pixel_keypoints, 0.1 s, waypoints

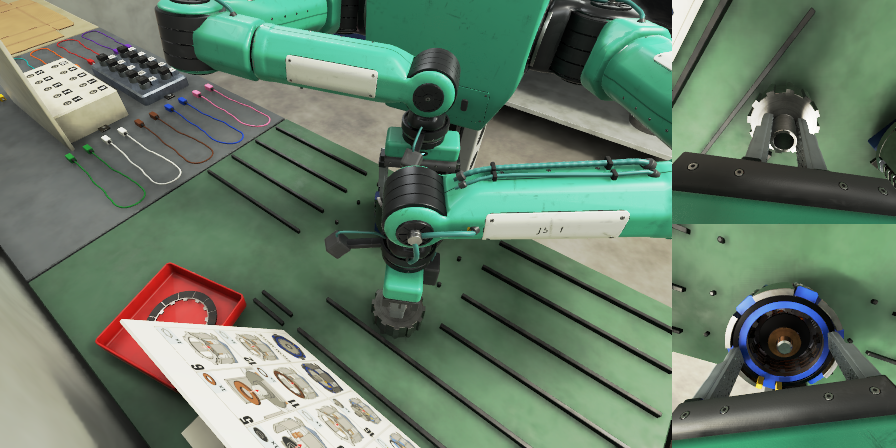R 138 -55 676, 3 66 75, -98 -11 14, 97. L 95 119 586, 3 66 75, 18 -74 65, 26. Base. Camera 1418, -3 -66 -75

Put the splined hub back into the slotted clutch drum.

R585369499610457500543448500 L569529470562594460561612488 B501500500
